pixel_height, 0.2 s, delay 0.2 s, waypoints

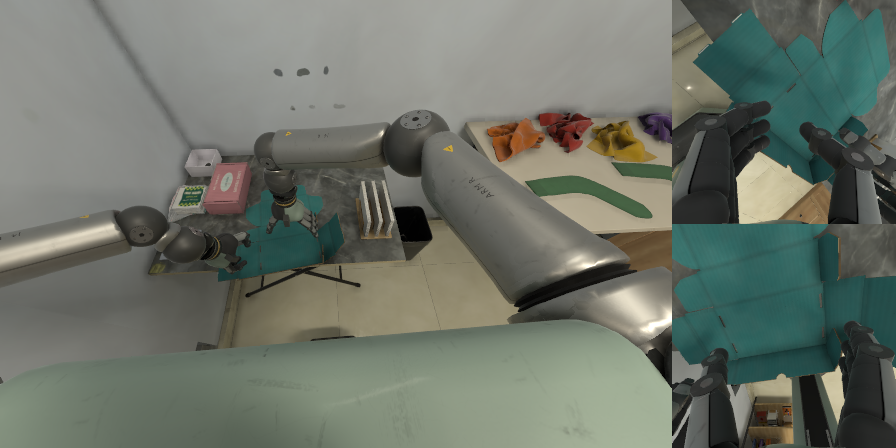R -139 620 383, -3 100 -1, 100 3 7, 126, tips 0 -76 145, 23 74 147, 0 74 147, -23 74 147. L -288 626 303, 10 92 38, 51 -37 78, 33, tips 0 27 143, 23 -23 146, 0 -24 145, -23 -23 146. Camera 753, 0 84 55, 100 0 0

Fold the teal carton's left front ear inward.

R291235088501500500500t500500500i500500500m500500500r500500500 L232257133511457488506t500502501i500495502m500496501r500496501
